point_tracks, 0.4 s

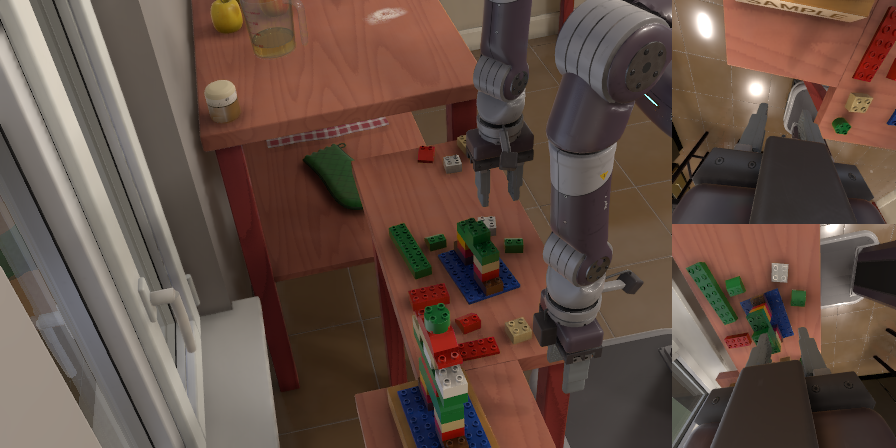R 267 -51 1305, 12 75 66, 98 -20 6, 41. L 321 202 1111, 12 74 66, -18 -63 75, 45. Base. Camera 1759, -12 -75 -65
0: (498.8, 132.4, 1.227)
1: (479.5, 196.0, 1.304)
2: (515.3, 188.6, 1.307)
10: (570.5, 309.7, 1.032)
11: (555.4, 349.8, 1.135)
12: (573.9, 385.6, 1.086)
base: (0.000, 0.000, 0.000)

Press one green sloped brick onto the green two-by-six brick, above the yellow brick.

0: (515.5, 154.4, 1.286)
1: (495.3, 211.8, 1.368)
2: (531.3, 209.1, 1.362)
10: (570.2, 309.9, 1.032)
11: (555.1, 350.0, 1.135)
12: (573.6, 385.8, 1.086)
